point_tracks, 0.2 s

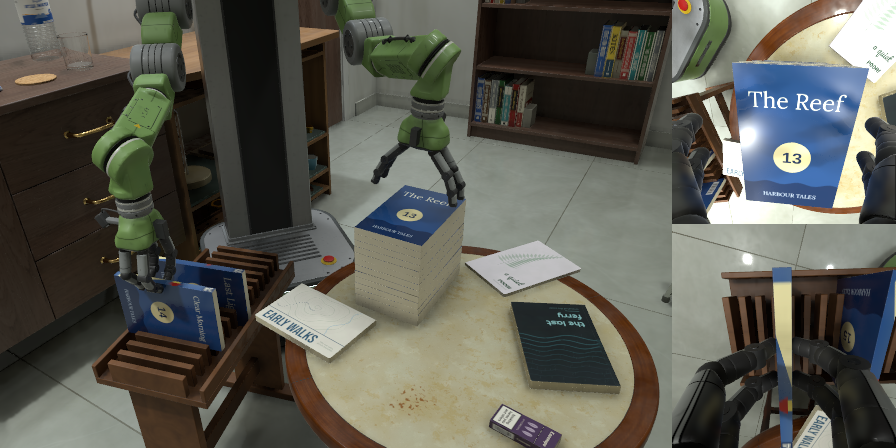R -340 108 1027, 4 88 48, 30 -47 83, 8, tips 18 -11 146, 18 12 146, -18 12 145, -18 -11 146. L 159 -71 1085, -5 87 49, 85 30 -45, 126, tips 19 83 141, 18 -83 141, -18 -83 142, -18 82 141. Base. Camera 1150, -4 -87 -49
0: (139.2, 224.6, 0.970)
1: (148.5, 285.0, 1.016)
2: (157.0, 276.8, 1.039)
3: (0.018, -0.011, 0.146)
4: (0.018, 0.012, 0.146)
5: (-0.018, 0.012, 0.145)
6: (-0.018, -0.011, 0.146)
10: (423.5, 128.9, 1.027)
11: (450.6, 197.2, 1.053)
12: (383.1, 177.4, 1.118)
13: (0.019, 0.083, 0.141)
14: (0.018, -0.083, 0.141)
15: (-0.018, -0.083, 0.142)
16: (-0.018, 0.082, 0.141)
base: (0.000, 0.000, 0.000)

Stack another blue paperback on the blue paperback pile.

0: (134.7, 206.4, 0.951)
1: (145.8, 267.5, 1.001)
2: (152.1, 261.6, 1.018)
3: (0.018, 0.011, 0.133)
4: (0.018, -0.021, 0.126)
5: (-0.018, -0.019, 0.126)
6: (-0.018, 0.021, 0.127)
10: (420.8, 123.3, 1.024)
11: (439.5, 194.2, 1.057)
12: (373.6, 167.2, 1.112)
13: (0.019, 0.083, 0.142)
14: (0.018, -0.084, 0.141)
15: (-0.018, -0.083, 0.141)
16: (-0.018, 0.083, 0.141)
